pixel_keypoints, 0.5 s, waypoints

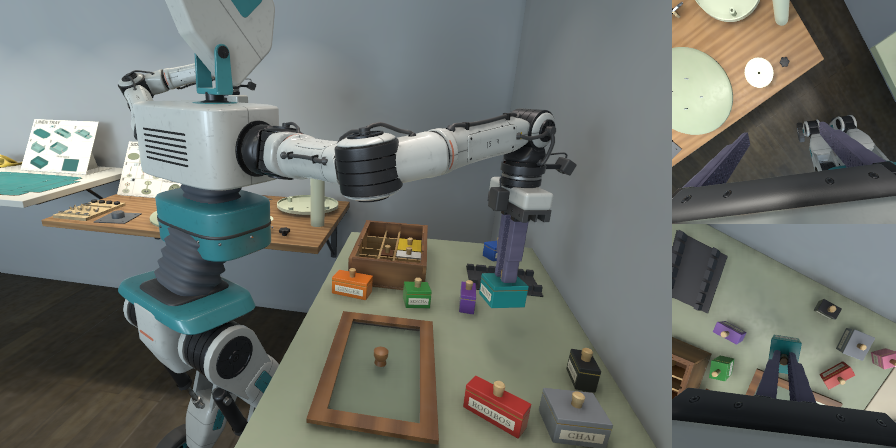R 311 89 753, -1 95 32, 8 32 -94, 15. L -352 -269 1408, -2 95 32, 78 21 -59, 128. Camera 480, 2 -95 -32

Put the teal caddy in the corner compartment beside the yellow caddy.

R628434721620508700623513723 L395328500411385500384379500
